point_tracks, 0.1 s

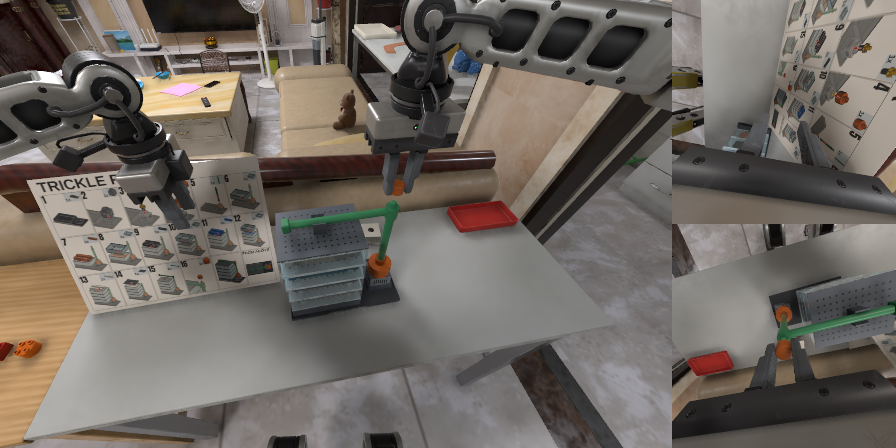R 97 -62 392, 0 68 74, -99 12 -11, 21. L -271 -20 444, 0 68 74, -19 -72 66, 40. Base. Camera 1313, 0 -68 -74
0: (414.8, 106.0, 0.304)
1: (409.2, 182.6, 0.394)
2: (384.4, 185.3, 0.390)
10: (145.5, 152.1, 0.355)
11: (186.6, 200.6, 0.464)
12: (179.3, 223.8, 0.424)
base: (0.000, 0.000, 0.000)

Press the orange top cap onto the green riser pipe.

0: (412.8, 113.6, 0.313)
1: (401.5, 187.3, 0.402)
2: (389.6, 188.6, 0.400)
10: (145.5, 152.0, 0.355)
11: (186.7, 200.5, 0.464)
12: (179.3, 223.7, 0.424)
